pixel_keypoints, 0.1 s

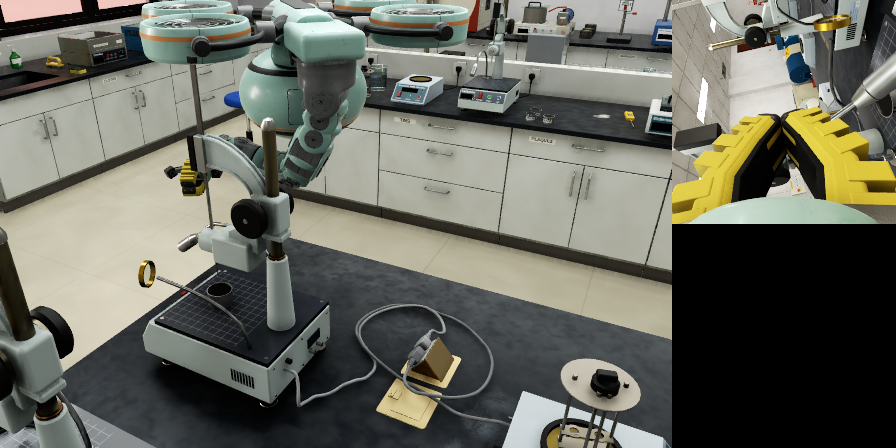R -350 -90 1359, -7 53 -84, 6 85 53, 0. Camera 879, -1 -89 -46

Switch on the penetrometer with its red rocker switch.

R368421507353450507355461507
